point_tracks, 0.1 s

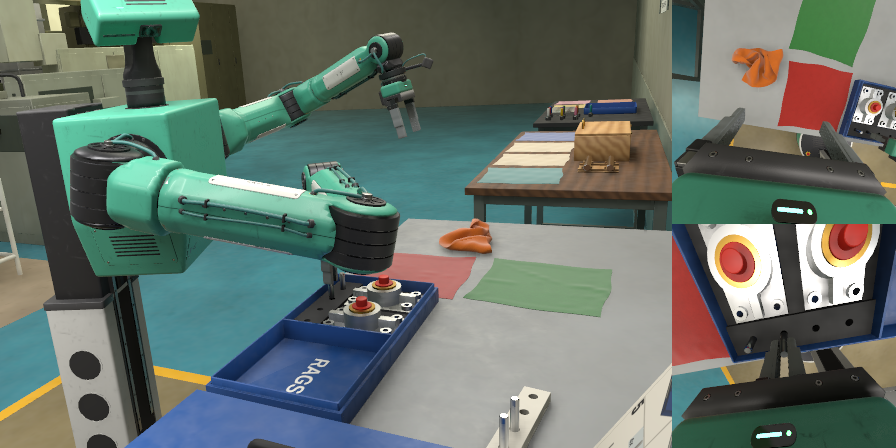R -12 111 1260, 6 96 27, -44 27 -86, 11. L 185 -239 1508, 30 94 16, -40 28 -87, 110. Base. Camera 526, -7 -96 -27
0: (325.5, 221.0, 1.228)
1: (332.7, 273.0, 1.273)
2: (326.2, 278.1, 1.247)
10: (394.3, 82.4, 1.489)
11: (400.1, 132.5, 1.451)
12: (415.3, 125.3, 1.564)
base: (0.000, 0.000, 0.000)

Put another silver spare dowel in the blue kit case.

0: (325.8, 221.9, 1.228)
1: (331.8, 274.8, 1.269)
2: (327.6, 278.0, 1.252)
10: (394.3, 82.4, 1.488)
11: (400.0, 132.4, 1.451)
12: (415.3, 125.3, 1.564)
